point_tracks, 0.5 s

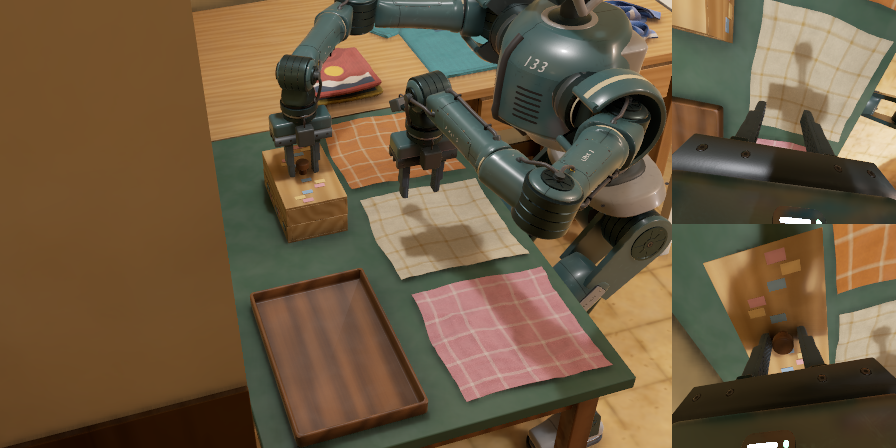R -64 -110 1660, 3 77 63, 96 -21 20, 36. L 152 -67 1549, 0 72 69, 96 -20 21, 49. Base. Camera 1062, -3 -77 -63
0: (298.6, 114.0, 1.584)
1: (288.3, 169.2, 1.654)
2: (316.1, 163.7, 1.666)
10: (423.6, 133.6, 1.467)
11: (436.3, 182.5, 1.557)
12: (400.7, 189.6, 1.542)
base: (0.000, 0.000, 0.000)

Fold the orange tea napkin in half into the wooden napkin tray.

0: (298.1, 110.1, 1.579)
1: (285.8, 166.0, 1.648)
2: (317.5, 159.8, 1.661)
10: (423.3, 132.8, 1.470)
11: (436.0, 181.6, 1.560)
12: (400.5, 188.7, 1.546)
